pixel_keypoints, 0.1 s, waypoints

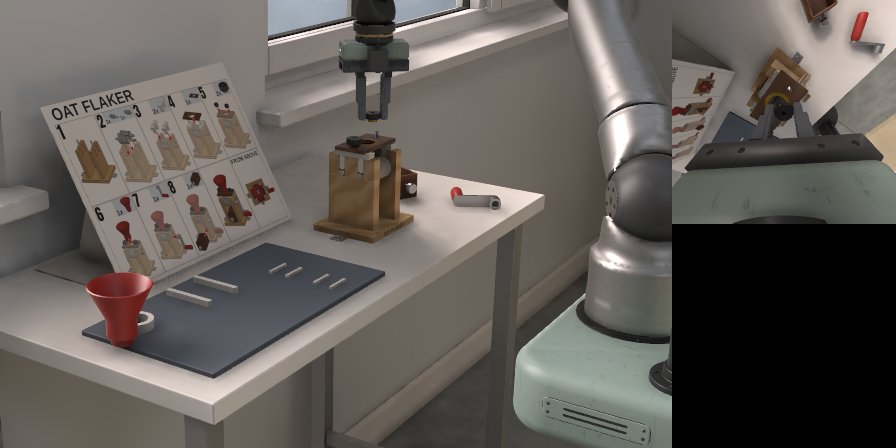R 62 -189 1895, -1 94 33, 99 -4 15, 27. Camera 647, 1 -94 -33

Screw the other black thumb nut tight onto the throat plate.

R542238513529343512552341513
